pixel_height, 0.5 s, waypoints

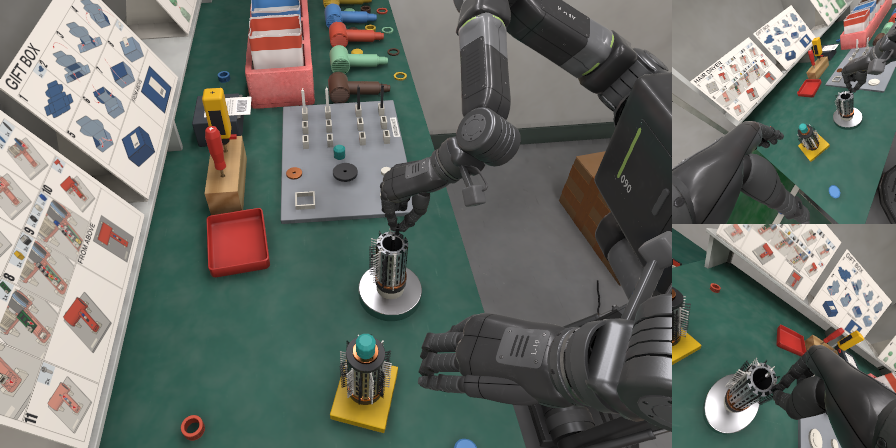R 84 673 608, -9 100 0, -99 -9 13, 0, tips 16 39 124, 17 52 126, 6 45 62, -10 43 56, -22 42 51. L 144 506 250, 8 98 16, 89 0 -45, 96, tips 15 12 123, 21 -106 124, 4 -106 125, -13 -107 122, -28 -104 102. Base. Camera 840, -3 74 67, 100 3 0

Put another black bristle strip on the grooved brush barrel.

R391223166500463500500t500506498i501494498m500499501r500500500l501499501 L491370333 B500500500
